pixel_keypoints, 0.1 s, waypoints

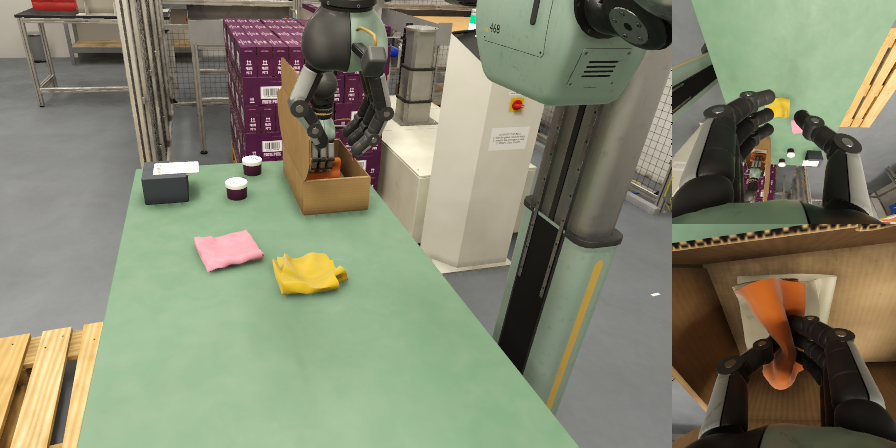R -49 -171 1419, -6 85 52, 25 52 -82, 6, tips 0 -10 144, 23 10 146, 0 13 147, -23 11 146. L 3 -107 587, -6 80 59, -97 9 -22, 23, tips 0 21 145, 23 -19 147, 0 -19 146, -23 -19 146. Base. Camera 587, 4 -88 -48

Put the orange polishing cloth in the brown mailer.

R484343490481397495482401500t500499500i500500501m500497499r500500500 L508212502482368499520365501t500500500i500500500m500500500r500500500 B500500500
